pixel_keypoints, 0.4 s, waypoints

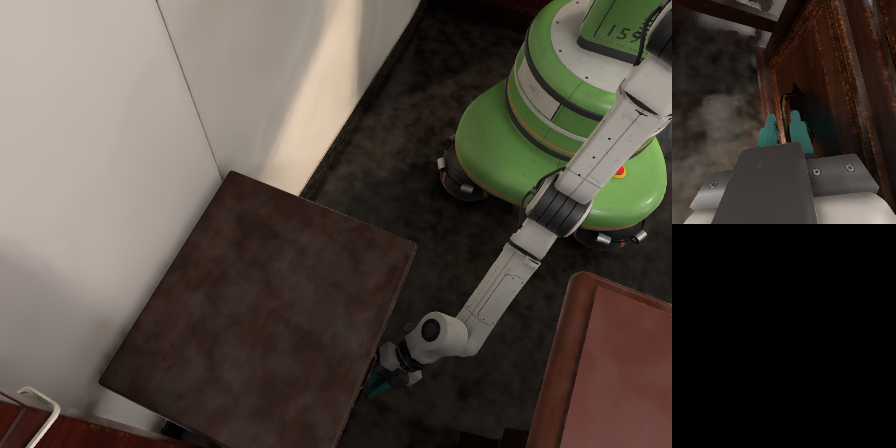R 65 355 1132, -65 61 45, -76 -54 -35, 20. Camera 1251, 1 -44 -90

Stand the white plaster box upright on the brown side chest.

R567700500532744497525738503
